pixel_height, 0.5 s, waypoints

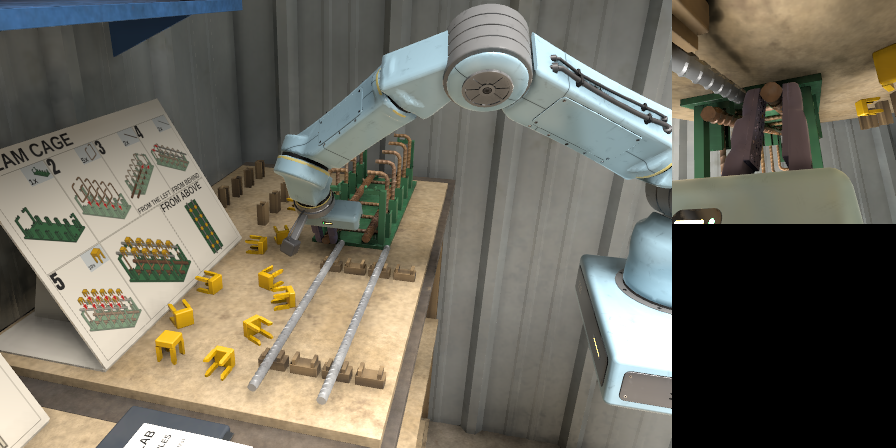R -23 420 937, 13 87 48, -96 -1 26, 15. Base. Camera 468, 0 39 92, 100 0 0

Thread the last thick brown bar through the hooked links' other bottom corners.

R325229049500500500485 B500500500
